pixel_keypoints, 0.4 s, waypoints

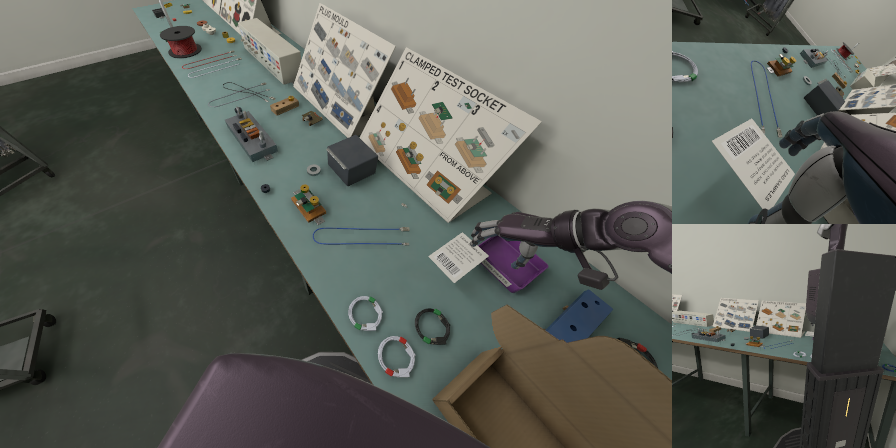R 315 55 507, 0 55 84, -75 -55 36, 68, tips 13 -1 104, 20 80 105, 6 80 105, -9 34 56, -18 33 50. Base. Camera 600, 0 -55 -83

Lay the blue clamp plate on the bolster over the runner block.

R786541481751607482708561488t500500500i500500500m500500500l500500500
